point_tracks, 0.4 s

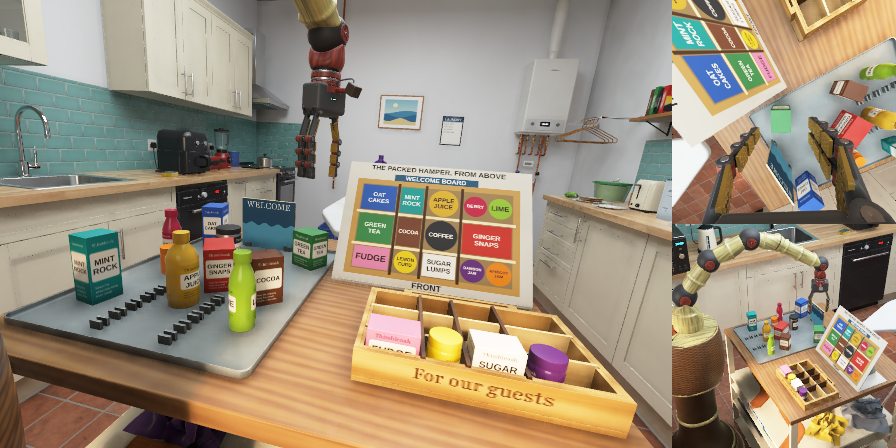R -36 -124 728, -7 97 23, -63 13 -76, 78. Base. Camera 288, 7 -97 -22
0: (322.6, 113.4, 0.700)
1: (333.1, 168.6, 0.765)
2: (304.2, 168.7, 0.690)
base: (0.000, 0.000, 0.000)

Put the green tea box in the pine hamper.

0: (313.6, 128.2, 0.733)
1: (325.1, 180.1, 0.796)
2: (295.8, 181.2, 0.723)
